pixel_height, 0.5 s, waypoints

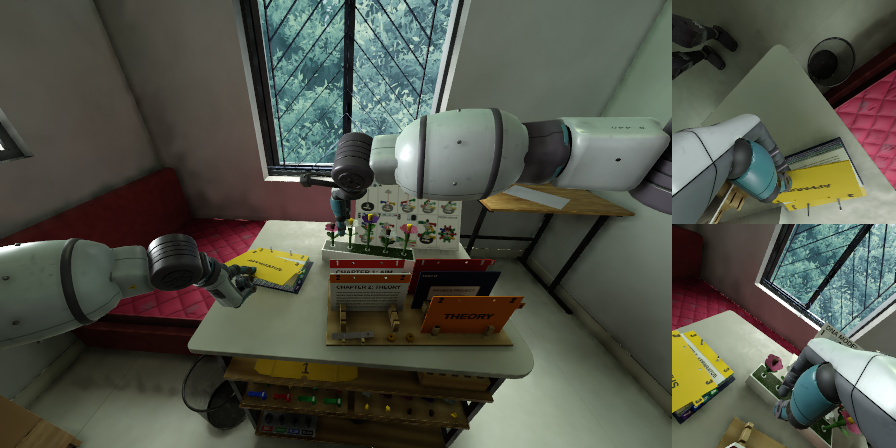R 16 350 543, 0 100 0, 0 0 100, 0, tips 22 43 154, 24 73 155, 9 54 93. L -249 477 480, 27 35 89, -16 -90 40, 0, tips 20 -48 153, 25 -63 155, 9 -56 78. Base. Head 0 32. Camera 573, 0 53 85, 100 0 0

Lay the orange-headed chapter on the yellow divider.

R341228214500500500500t500500500i500500500m500500500 L251275090500500500500t511478492i504520492m500500500 B500500500 E500501
